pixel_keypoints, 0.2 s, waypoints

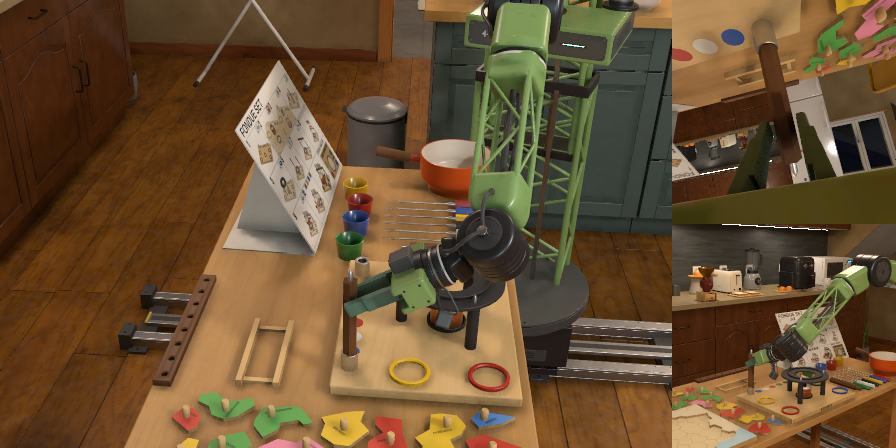R 18 122 1303, -87 38 31, -10 49 -87, 31. Base. Camera 885, 0 -87 -49

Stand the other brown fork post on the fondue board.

R582574499514599501511630497 B500500500
